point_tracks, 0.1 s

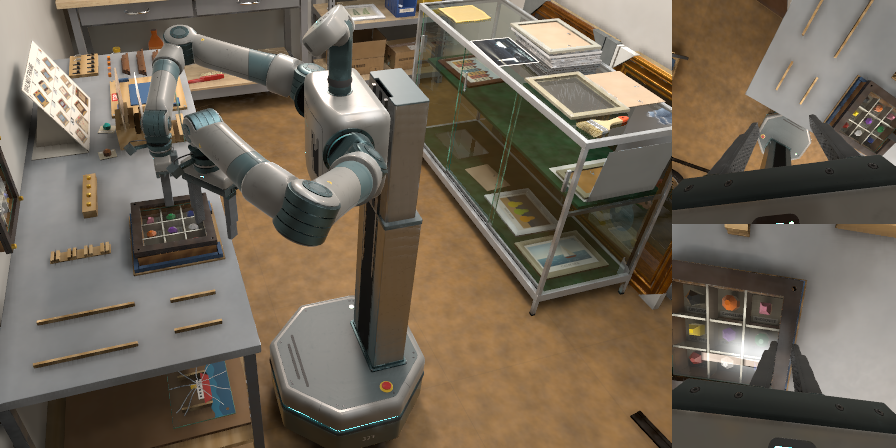R -513 -77 1871, -3 79 61, -30 -59 75, 25. L -282 2 1434, -2 78 63, -83 -36 42, 90. Base. Camera 1190, 2 -78 -63
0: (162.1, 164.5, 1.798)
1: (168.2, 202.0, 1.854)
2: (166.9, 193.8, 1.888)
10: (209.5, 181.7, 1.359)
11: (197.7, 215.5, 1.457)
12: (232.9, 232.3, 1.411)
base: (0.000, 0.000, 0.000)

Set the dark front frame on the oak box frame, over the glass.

0: (161.5, 164.8, 1.796)
1: (167.3, 200.2, 1.861)
2: (166.7, 196.5, 1.876)
10: (209.5, 181.8, 1.359)
11: (197.6, 215.6, 1.457)
12: (232.8, 232.4, 1.411)
